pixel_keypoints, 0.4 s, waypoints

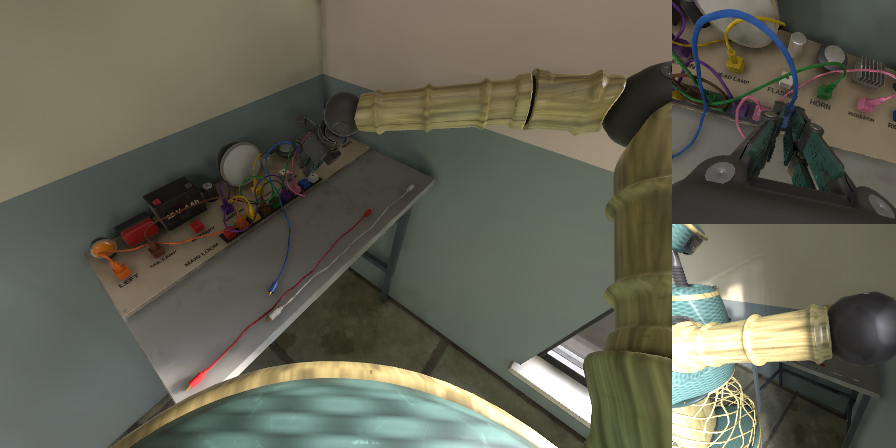R -80 -165 783, -43 28 86, 66 -55 51, 11. Base. Camera 566, 0 -68 -74

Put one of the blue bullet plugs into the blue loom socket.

R488390526470424526475419518
